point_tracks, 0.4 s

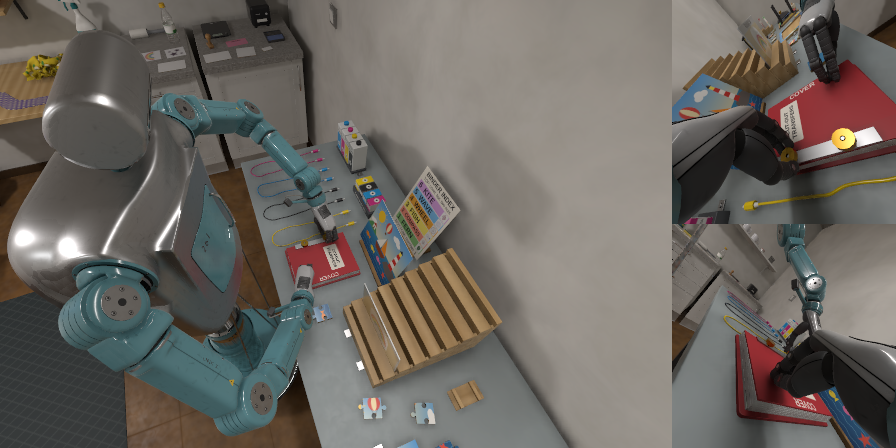R -94 172 1095, 7 10 99, 13 -99 9, 0, tips 15 48 122, 24 52 126, 7 52 126. L -37 43 1178, 0 59 81, -65 -61 44, 18, tips 15 -31 124, 23 -63 125, 6 -64 125. Base. Camera 1020, 1 -59 -80
0: (300.4, 277.1, 0.976)
1: (306.1, 277.9, 1.094)
2: (306.9, 271.9, 1.096)
3: (0.015, 0.048, 0.122)
4: (0.024, 0.052, 0.126)
5: (0.007, 0.052, 0.126)
10: (323.8, 214.6, 1.081)
11: (321.2, 231.8, 1.186)
12: (328.1, 238.5, 1.169)
13: (0.015, -0.031, 0.124)
14: (0.023, -0.063, 0.125)
15: (0.006, -0.064, 0.125)
base: (0.000, 0.000, 0.000)

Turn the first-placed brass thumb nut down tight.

0: (300.6, 278.3, 0.981)
1: (306.2, 279.6, 1.099)
2: (307.1, 273.5, 1.101)
3: (0.016, 0.047, 0.122)
4: (0.023, 0.048, 0.124)
5: (0.006, 0.047, 0.124)
10: (324.3, 215.1, 1.080)
11: (324.6, 233.1, 1.184)
12: (325.0, 238.5, 1.170)
13: (0.017, -0.045, 0.120)
14: (0.023, -0.059, 0.124)
15: (0.006, -0.057, 0.123)
